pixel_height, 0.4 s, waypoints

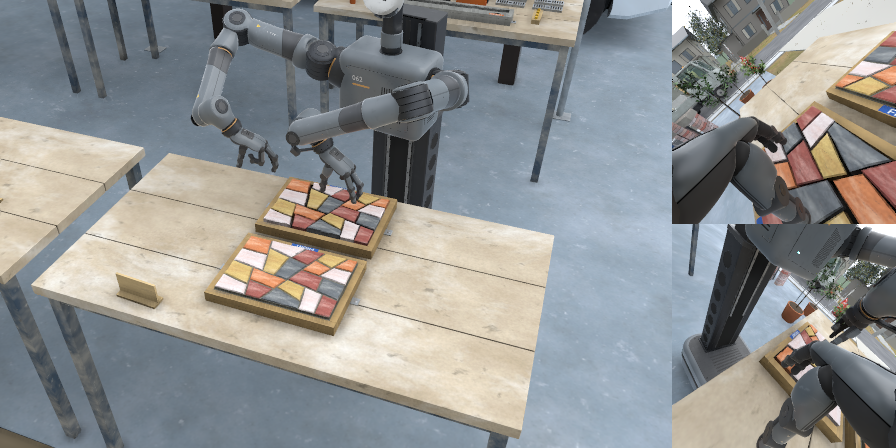R -248 1122 1688, 0 100 -1, 99 0 -12, 94, tips 16 -8 123, 29 102 125, 6 102 125, -13 40 66. L 7 1121 1540, 0 100 -1, -89 0 45, 89, tips 17 6 123, 28 -100 125, 6 -98 125, -13 -41 65. Base. Camera 1190, 0 63 78, 100 0 0

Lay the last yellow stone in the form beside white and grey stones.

R256164068500500500500t500500500i500500501m500499500r500500500 L367202069500500499505t500503499i501498500m500496500r500500501 B500500500
